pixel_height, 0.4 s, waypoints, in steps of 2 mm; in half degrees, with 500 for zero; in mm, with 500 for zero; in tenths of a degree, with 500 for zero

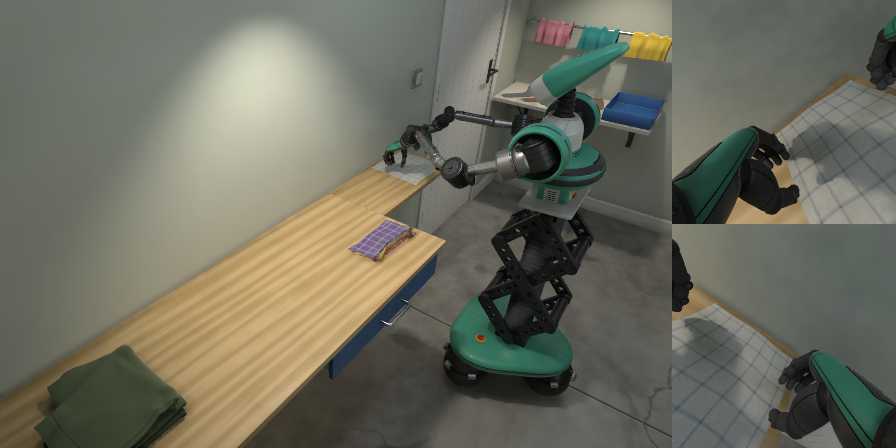R 426 1009 2169, -5 100 -7, -79 0 61, 36, tips 15 21 124, 21 73 125, 4 72 125, -12 73 121, -27 75 109. L 290 1001 2000, 7 100 4, 72 -2 -69, 36, tips 15 -21 125, 21 -72 125, 4 -73 125, -13 -73 122, -28 -75 109. Base. Camera 1924, 1 56 83, 100 -1 0

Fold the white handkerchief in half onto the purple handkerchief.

R420148457500500500499t500500500i500500500m500500500r500499500l500500500 L395163456501500501501t500500500r500500500l500501500 B500500500
